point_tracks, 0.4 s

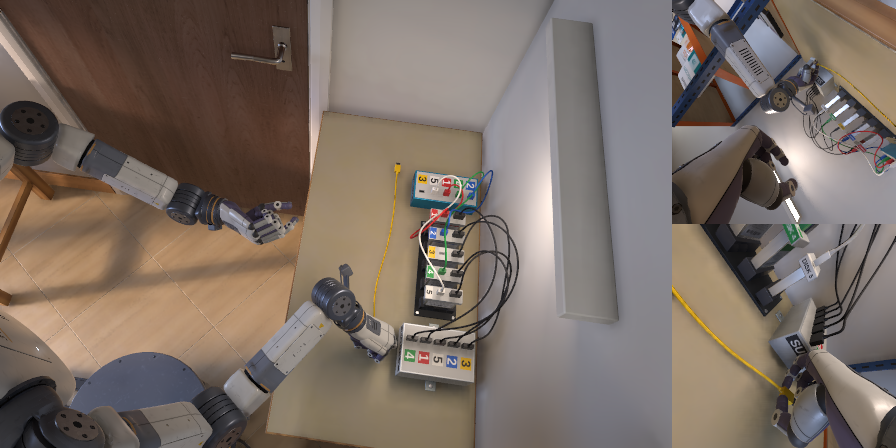R 83 292 1172, -9 71 70, 99 14 -1, 2, tips 19 34 106, 19 59 107, 7 43 64, -10 41 58, -21 41 52. L -99 -22 1083, 92 -37 8, -37 -84 39, 10, tips 15 -29 124, 15 -65 125, 7 -43 74, -10 -40 66, -21 -40 59. Base. Camera 2000, 4 -40 -91
0: (378.7, 320.1, 1.088)
1: (366.3, 349.5, 1.173)
2: (375.8, 350.9, 1.172)
3: (0.019, 0.034, 0.106)
4: (0.019, 0.059, 0.107)
5: (0.007, 0.043, 0.064)
6: (-0.010, 0.041, 0.058)
7: (-0.021, 0.041, 0.052)
10: (235.0, 234.1, 1.074)
11: (285.7, 206.9, 1.089)
12: (290.5, 218.8, 1.077)
13: (0.015, -0.029, 0.124)
14: (0.015, -0.065, 0.125)
15: (0.007, -0.043, 0.074)
16: (-0.010, -0.040, 0.066)
17: (-0.021, -0.040, 0.059)
base: (0.000, 0.000, 0.000)

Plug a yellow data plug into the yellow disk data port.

0: (379.0, 319.4, 1.085)
1: (367.0, 349.0, 1.169)
2: (375.6, 350.2, 1.169)
3: (0.019, 0.041, 0.103)
4: (0.020, 0.051, 0.103)
5: (0.007, 0.044, 0.063)
6: (-0.010, 0.042, 0.056)
7: (-0.021, 0.041, 0.051)
10: (235.4, 235.2, 1.074)
11: (286.2, 208.1, 1.090)
12: (291.0, 219.9, 1.078)
14: (0.015, -0.066, 0.125)
16: (-0.010, -0.040, 0.065)
